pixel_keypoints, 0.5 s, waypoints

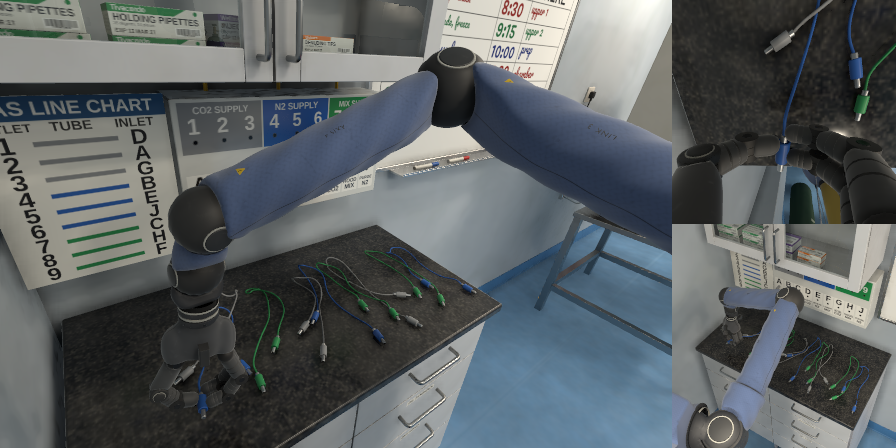R -235 309 602, -12 92 36, 87 -8 48, 6, tips 0 -16 158, 15 10 160, -15 14 160. Base. Camera 644, 7 -88 -47

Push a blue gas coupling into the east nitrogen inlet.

R389574456353668416364678391t500518489i500484491m500484492 B500500500
